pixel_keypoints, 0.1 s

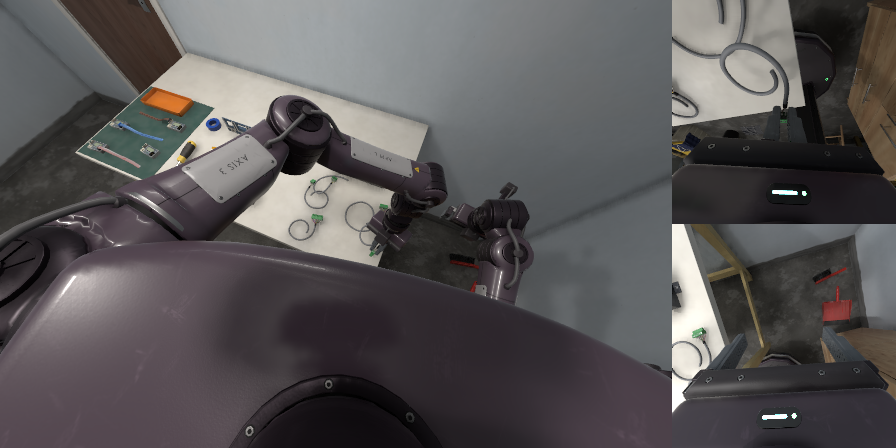R 369 7 650, 19 11 98, 83 51 -22, 110. L 124 77 691, -24 61 75, 74 62 -27, 9. Camera 753, 0 -39 -92

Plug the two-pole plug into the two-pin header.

R643495500 L555492500539528505535521503
